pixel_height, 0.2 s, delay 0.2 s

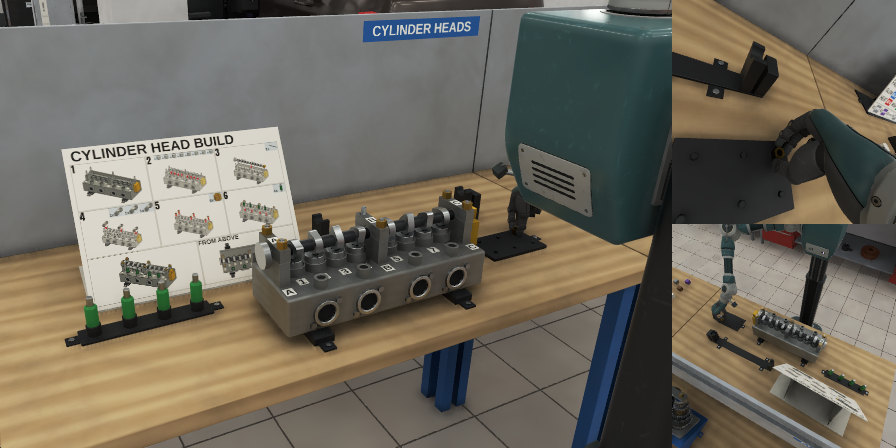R 440 616 1353, -1 100 0, 1 0 100, 13, tips 15 31 124, 24 63 125, 6 56 126, -10 41 66, -21 39 59. Base. Camera 640, 1 42 91, 100 -3 0

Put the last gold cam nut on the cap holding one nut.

R517227024500500500487t501507498i500497499m500497498r500500498l501501498
